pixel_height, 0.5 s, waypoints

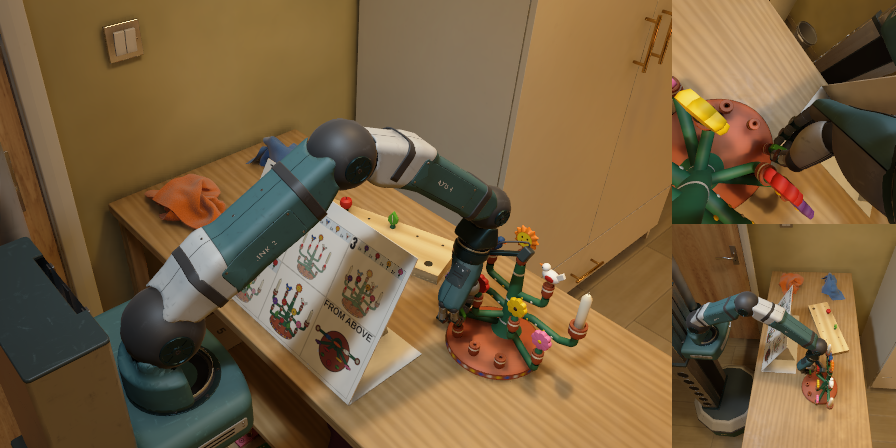R 249 931 963, 21 93 31, -67 37 -64, 7, tips 15 35 124, 21 56 125, 4 57 125. Base. Camera 1015, 1 60 80, 100 -1 0

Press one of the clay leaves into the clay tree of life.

R460313080507492492493t501511497i500494498m500497499 B500500500
